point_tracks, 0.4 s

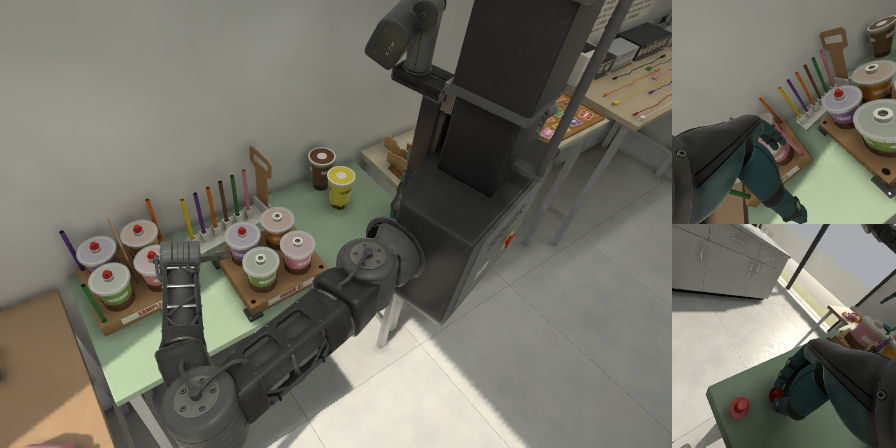R 214 -2 1534, -6 67 74, -44 65 -62, 8, tips 15 32 124, 24 57 125, 6 52 125, -10 40 66. L -349 123 1116, -6 67 74, 48 67 -57, 89, tips 14 5 124, 24 -98 126, 6 -99 125, -10 -40 66. Base. Camera 1151, 6 -67 -74
0: (407.1, 196.2, 1.445)
1: (402.4, 219.7, 1.542)
2: (399.3, 225.3, 1.525)
3: (0.015, 0.032, 0.124)
4: (0.024, 0.057, 0.125)
5: (0.006, 0.052, 0.125)
6: (-0.010, 0.040, 0.066)
10: (178.1, 242.6, 1.027)
11: (194.7, 292.4, 1.085)
12: (180.7, 258.8, 1.146)
13: (0.014, 0.005, 0.124)
14: (0.024, -0.098, 0.126)
15: (0.006, -0.099, 0.125)
16: (-0.010, -0.040, 0.066)
base: (0.000, 0.000, 0.000)

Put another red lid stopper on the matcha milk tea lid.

0: (398.6, 192.5, 1.406)
1: (393.7, 217.8, 1.501)
2: (391.4, 221.8, 1.488)
3: (0.016, 0.041, 0.122)
4: (0.022, 0.053, 0.124)
5: (0.006, 0.051, 0.123)
6: (-0.010, 0.040, 0.063)
13: (0.015, 0.005, 0.124)
16: (-0.010, -0.041, 0.065)
